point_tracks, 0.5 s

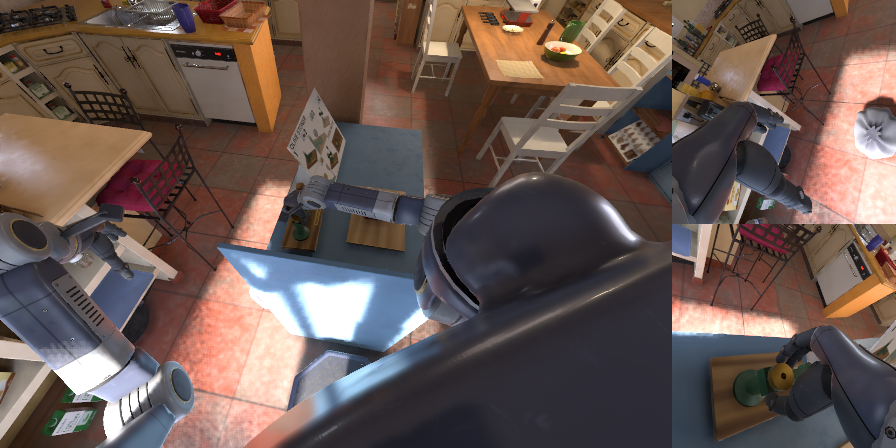R -132 -23 826, 2 56 83, -70 -58 41, 40, tips 15 19 125, 24 74 126, 6 75 126, -10 41 62, -22 39 56. L -452 62 507, 0 56 83, 58 67 -46, 96, tips 15 12 123, 21 -106 124, 4 -106 125, -13 -107 122, -28 -104 102. Base. Head -36 56. Camera 1663, 0 -56 -83
0: (291.1, 193.4, 0.727)
1: (302.6, 221.5, 0.814)
2: (291.5, 211.5, 0.838)
3: (0.015, 0.019, 0.125)
4: (0.024, 0.074, 0.126)
5: (0.006, 0.075, 0.126)
6: (-0.010, 0.041, 0.062)
7: (-0.022, 0.039, 0.056)
10: (69.5, 219.6, 0.408)
11: (126.4, 273.2, 0.480)
12: (117.1, 233.3, 0.533)
13: (0.015, 0.012, 0.123)
14: (0.021, -0.106, 0.124)
15: (0.004, -0.106, 0.125)
16: (-0.013, -0.107, 0.122)
17: (-0.028, -0.104, 0.102)
base: (0.000, 0.000, 0.000)
head: (-0.620, 0.971)

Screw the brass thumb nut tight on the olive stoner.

0: (291.5, 192.7, 0.728)
1: (305.6, 216.6, 0.825)
2: (288.5, 215.1, 0.829)
4: (0.024, 0.074, 0.125)
5: (0.006, 0.074, 0.125)
6: (-0.010, 0.041, 0.065)
7: (-0.022, 0.040, 0.059)
10: (69.7, 219.7, 0.408)
11: (126.5, 273.3, 0.480)
12: (117.1, 233.3, 0.533)
head: (-0.618, 0.970)
